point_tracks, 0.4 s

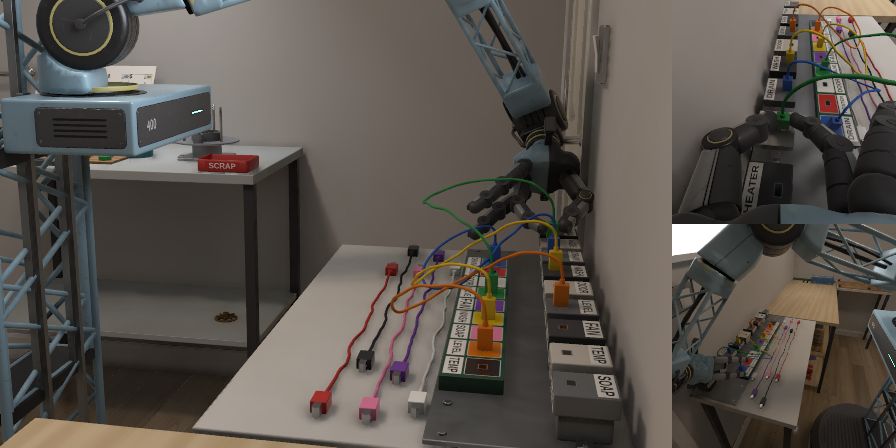R 346 -3 1390, -10 70 -71, -99 2 16, 12, tips 0 -20 175, 30 121 160, 0 15 178, -30 122 159. Base. Camera 394, 0 -97 -22
0: (544.9, 172.3, 1.476)
1: (560.9, 220.9, 1.388)
2: (540.2, 221.4, 1.393)
3: (0.000, -0.020, 0.175)
4: (0.030, 0.121, 0.160)
5: (0.000, 0.015, 0.178)
6: (-0.030, 0.122, 0.159)
base: (0.000, 0.000, 0.000)

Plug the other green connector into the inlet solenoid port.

0: (545.0, 175.6, 1.475)
1: (556.9, 224.5, 1.389)
2: (544.1, 224.8, 1.392)
3: (0.000, 0.009, 0.160)
4: (0.030, 0.109, 0.169)
5: (0.000, -0.031, 0.148)
6: (-0.030, 0.109, 0.169)
